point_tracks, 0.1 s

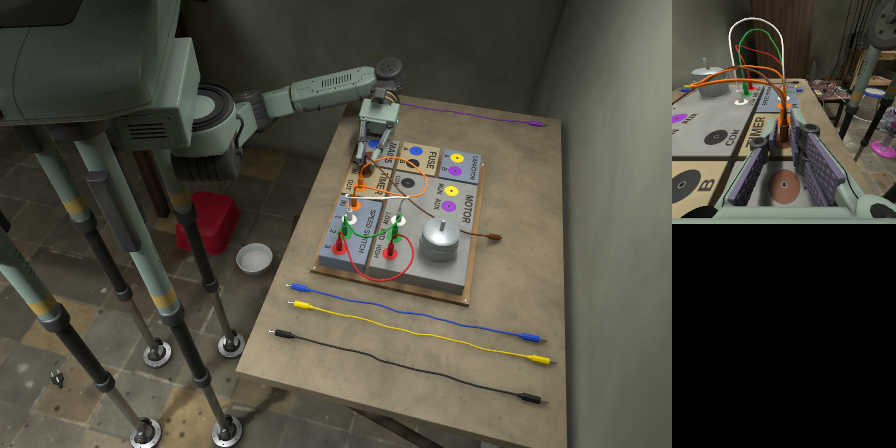R 68 -142 1141, -26 85 -45, -96 -20 18, 16. Base. Camera 845, 0 -65 -76
0: (378.2, 116.2, 1.195)
1: (374.1, 159.6, 1.138)
2: (358.0, 156.7, 1.144)
base: (0.000, 0.000, 0.000)

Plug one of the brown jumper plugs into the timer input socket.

0: (378.1, 116.1, 1.195)
1: (376.3, 159.9, 1.137)
2: (356.0, 156.3, 1.145)
